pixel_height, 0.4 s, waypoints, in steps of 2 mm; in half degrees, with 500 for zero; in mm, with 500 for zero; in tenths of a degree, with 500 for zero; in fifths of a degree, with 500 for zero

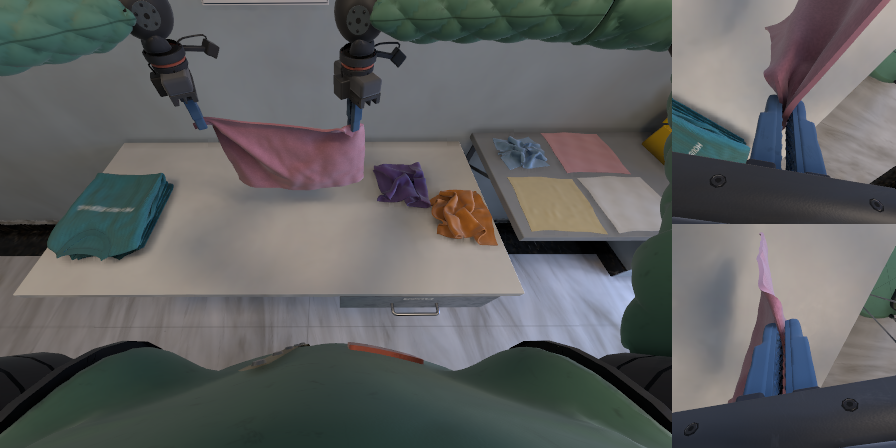R 40 349 514, 0 100 0, 49 0 -87, 5. L -322 346 518, 0 100 0, 41 0 -91, 5. Base. Head 0 56. Camera 1578, 0 83 55, 100 0 0

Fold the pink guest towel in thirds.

R350123614500500499498 L197122615500500499498 B501579497 E500500
